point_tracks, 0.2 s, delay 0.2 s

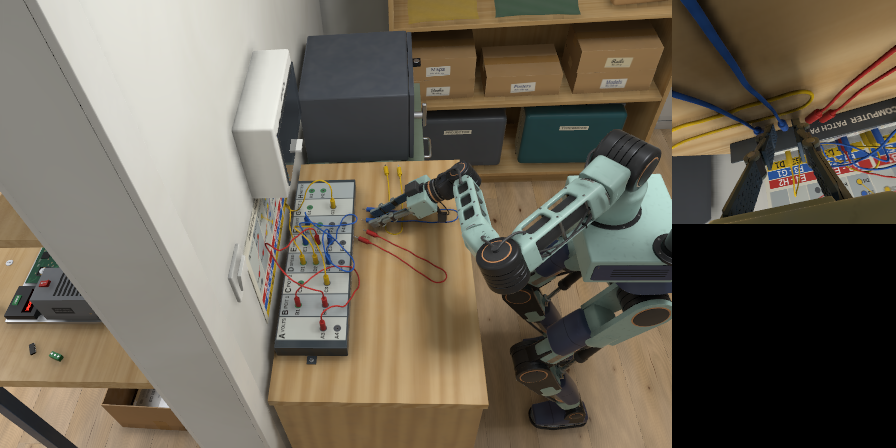R 119 -20 1620, -75 35 56, -13 75 -64, 28. Base. Camera 2005, -10 -65 -75
0: (411.7, 200.2, 1.553)
1: (377.5, 209.6, 1.636)
2: (376.1, 222.1, 1.605)
base: (0.000, 0.000, 0.000)

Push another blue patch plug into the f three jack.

0: (411.7, 200.2, 1.553)
1: (377.1, 213.2, 1.627)
2: (376.5, 218.5, 1.614)
